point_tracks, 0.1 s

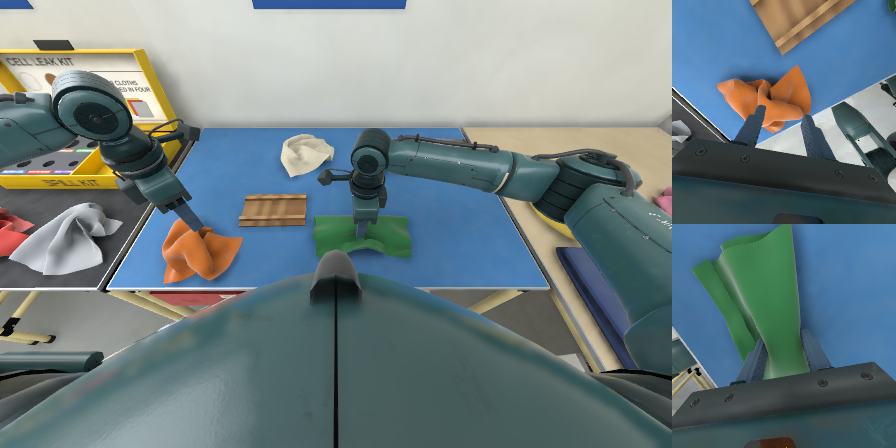R 59 -1 552, -1 58 81, 1 -81 58, 46. L -286 -17 434, 0 58 81, 70 58 -42, 51. Base. Head 0 54. Camera 1275, 0 -58 -81
0: (364.5, 188.0, 0.455)
1: (359.8, 233.9, 0.533)
2: (358.3, 212.1, 0.571)
10: (144.7, 165.3, 0.337)
11: (195.6, 225.0, 0.419)
12: (179.9, 204.6, 0.449)
base: (0.000, 0.000, 0.000)
head: (0.000, 0.948)

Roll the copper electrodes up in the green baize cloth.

0: (365.0, 184.5, 0.448)
1: (360.0, 229.9, 0.528)
2: (358.7, 211.2, 0.561)
10: (144.9, 165.2, 0.337)
11: (195.7, 224.9, 0.420)
12: (180.1, 204.5, 0.449)
